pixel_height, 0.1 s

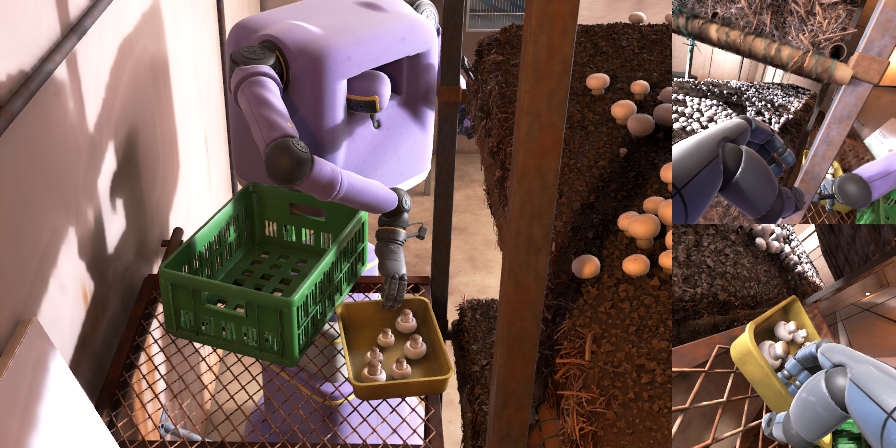R 91 1122 1596, -28 95 -12, 14 -8 -99, 26, tips 17 19 105, 26 61 107, 7 61 107. L 272 860 1878, -68 50 -54, -58 7 81, 24, tips 17 -21 105, 26 -60 106, 7 -60 106. Camera 1168, -1 51 86, 100 2 0

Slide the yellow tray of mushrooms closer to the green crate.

R386295051500500500499t500500500i500500500m500500500 L441137292497514488501t500500500i500500500m500500500
